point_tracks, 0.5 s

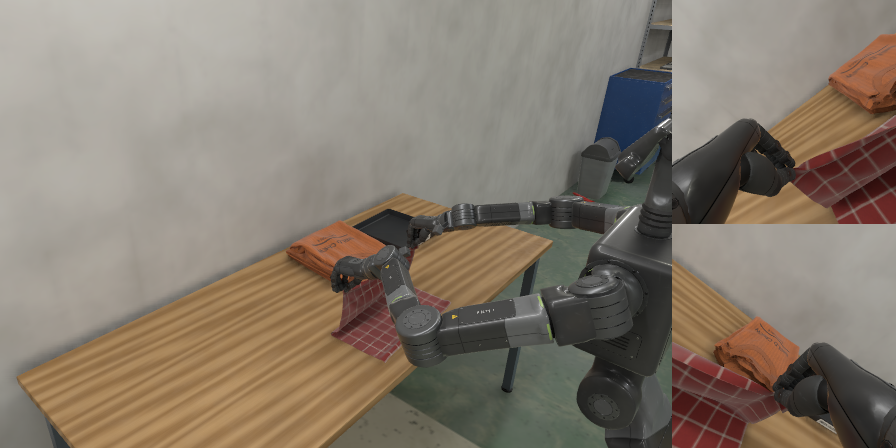R 250 66 1744, -28 74 61, -70 -59 40, 0, tips 14 42 124, 21 50 126, 4 48 126, -13 47 121, -28 49 109. L 24 178 1507, -28 74 61, 70 59 -41, 0, tips 15 -37 125, 21 -51 126, 5 -48 125, -13 -47 121, -28 -49 110. Base. Camera 992, 2 -90 -43
0: (424.4, 215.8, 1.671)
1: (412.8, 244.9, 1.740)
2: (408.3, 241.2, 1.748)
3: (0.014, 0.042, 0.124)
4: (0.021, 0.050, 0.126)
5: (0.004, 0.048, 0.126)
6: (-0.013, 0.047, 0.121)
7: (-0.028, 0.049, 0.109)
10: (356.0, 255.4, 1.434)
11: (345.7, 287.4, 1.503)
12: (340.8, 282.9, 1.511)
13: (0.015, -0.037, 0.125)
14: (0.021, -0.051, 0.126)
15: (0.005, -0.048, 0.125)
16: (-0.013, -0.047, 0.121)
17: (-0.028, -0.049, 0.110)
base: (0.000, 0.000, 0.000)

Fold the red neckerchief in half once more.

0: (437.4, 234.1, 1.664)
1: (422.9, 260.7, 1.737)
2: (418.4, 256.7, 1.744)
3: (0.021, 0.080, 0.102)
4: (0.019, 0.027, 0.114)
5: (0.005, 0.036, 0.118)
7: (-0.028, 0.050, 0.109)
10: (371.7, 277.5, 1.425)
11: (357.9, 306.6, 1.497)
12: (353.0, 301.7, 1.504)
13: (0.021, -0.076, 0.103)
14: (0.019, -0.027, 0.113)
15: (0.005, -0.037, 0.119)
